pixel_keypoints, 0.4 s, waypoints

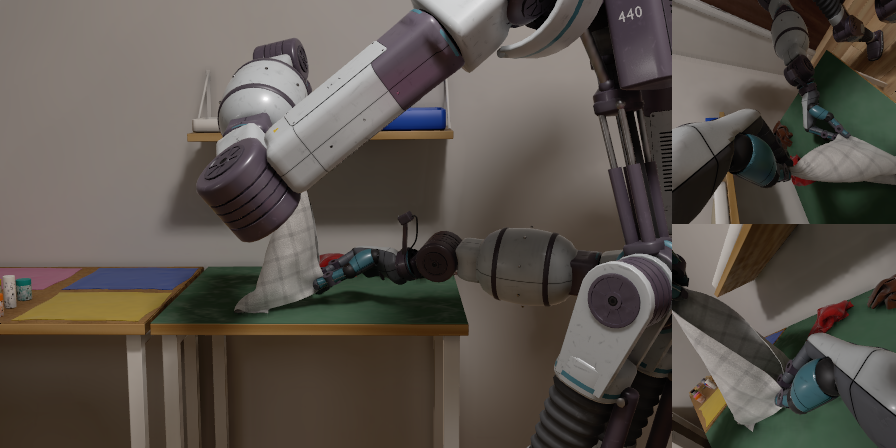R -30 115 1962, -91 40 -14, -21 -14 97, 0, tips 22 48 154, 31 63 155, 6 60 155. L -60 -108 1929, -32 63 70, -95 -21 -24, 0, tips 19 -51 154, 30 -65 156, 5 -63 155. Base. Camera 1202, -1 -99 -14

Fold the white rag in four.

R541534504491576503488573503t502523492i498485494m500495497 L488346502461414496471417498t504478492i499515494m501508496 B500500500
